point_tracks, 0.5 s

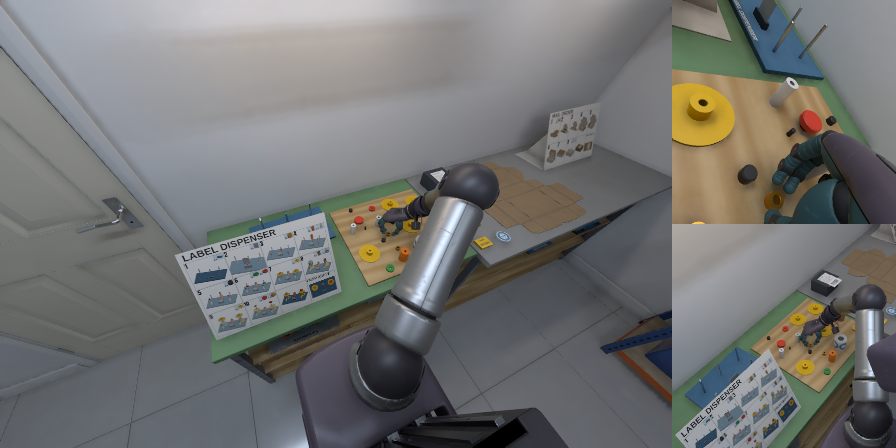R 224 34 951, -1 67 75, -90 -32 28, 23, tips 15 28 124, 23 67 125, 6 66 124, -10 40 66, -22 39 59. Base. Camera 764, 0 -67 -75
0: (393.8, 210.9, 0.861)
1: (393.1, 232.7, 0.945)
2: (383.2, 229.3, 0.957)
3: (0.015, 0.028, 0.124)
4: (0.023, 0.067, 0.125)
5: (0.006, 0.066, 0.124)
6: (-0.010, 0.040, 0.066)
7: (-0.022, 0.039, 0.059)
base: (0.000, 0.000, 0.000)

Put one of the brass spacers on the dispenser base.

0: (393.5, 211.9, 0.866)
1: (391.7, 233.1, 0.951)
2: (384.1, 230.4, 0.960)
3: (0.015, 0.034, 0.124)
4: (0.023, 0.061, 0.125)
5: (0.006, 0.062, 0.125)
7: (-0.021, 0.039, 0.059)
